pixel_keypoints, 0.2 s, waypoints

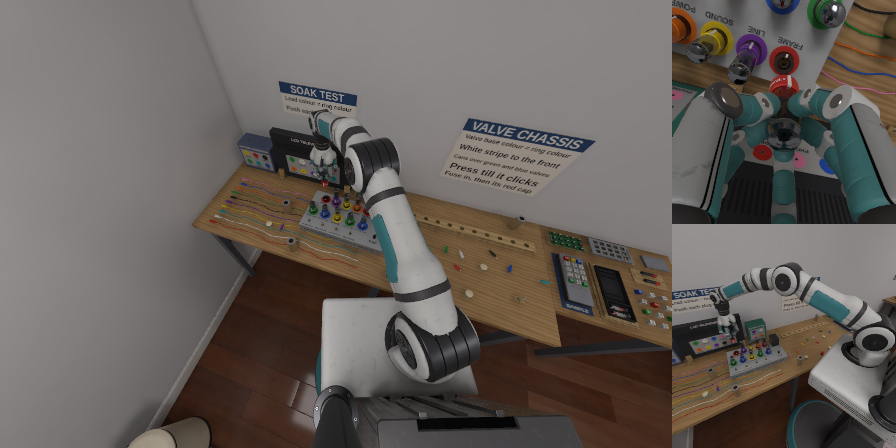R -52 -220 990, 0 55 84, -56 -69 46, 21, tips 0 -18 146, 18 -5 146, 11 16 146, -11 15 146, -18 -5 147. Base. Camera 951, 0 -55 -84

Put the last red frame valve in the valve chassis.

R487400536490434536486428529t500515491i480507488m486483487r514483487l522506486 B500500500
